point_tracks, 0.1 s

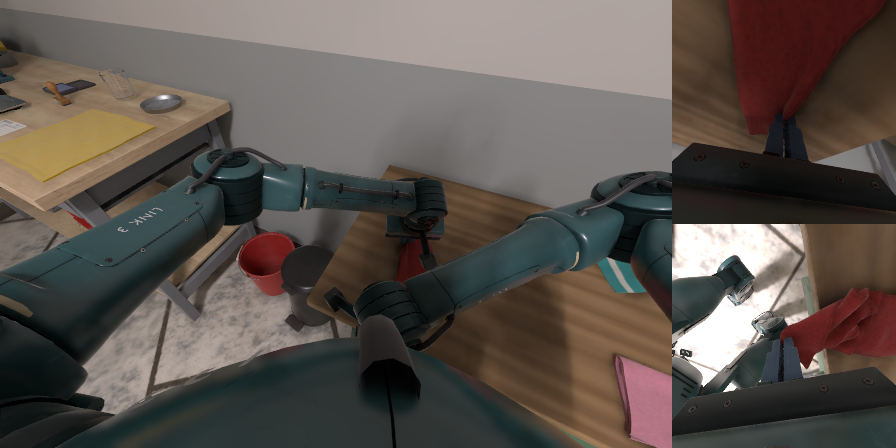R 65 236 422, 4 66 75, 50 -66 56, 3. L 170 36 611, 11 35 93, -99 -6 13, 4. Base. Camera 1295, 0 -68 -73
0: (380.3, 342.1, 0.333)
1: (370.6, 370.9, 0.416)
2: (376.3, 357.4, 0.429)
10: (414.6, 220.0, 0.499)
11: (400.2, 237.4, 0.612)
12: (410.4, 238.0, 0.609)
base: (0.000, 0.000, 0.000)

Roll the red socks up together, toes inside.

0: (386.3, 323.1, 0.347)
1: (375.9, 353.8, 0.431)
2: (380.6, 342.9, 0.442)
10: (417.5, 210.1, 0.513)
11: (403.8, 228.8, 0.626)
12: (412.1, 229.3, 0.624)
